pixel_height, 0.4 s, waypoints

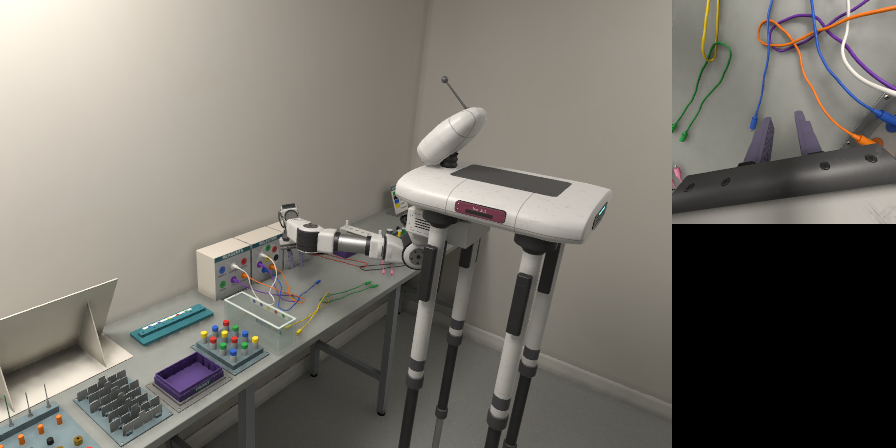R -115 873 1818, 18 96 -21, -98 18 -4, 29. Base. Camera 966, 2 35 94, 100 -6 0

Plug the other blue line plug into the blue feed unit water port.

R302263093498410506500 B500500500
